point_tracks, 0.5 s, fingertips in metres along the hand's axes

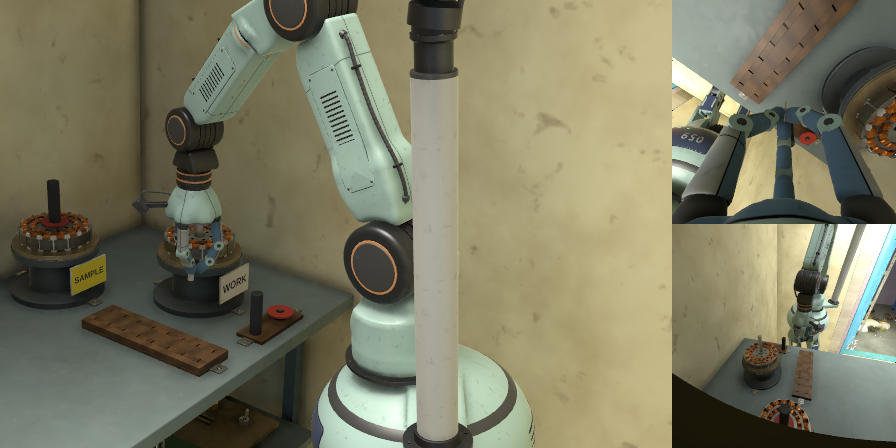R -253 72 1544, -7 93 36, 30 -33 90, 2, tips 0 -6 146, 6 5 145, -10 6 146. Base. Camera 806, 7 -93 -37
0: (192.7, 200.2, 1.501)
1: (189.1, 266.3, 1.534)
2: (194.6, 261.8, 1.554)
3 thumb: (0.000, -0.006, 0.146)
4 index: (0.006, 0.005, 0.145)
5 middle: (-0.010, 0.006, 0.146)
base: (0.000, 0.000, 0.000)

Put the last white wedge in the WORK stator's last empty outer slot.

0: (186.3, 176.2, 1.546)
1: (181.6, 240.2, 1.582)
2: (189.9, 237.3, 1.597)
3 thumb: (0.000, 0.000, 0.144)
4 index: (-0.001, -0.003, 0.140)
5 middle: (-0.011, 0.006, 0.146)
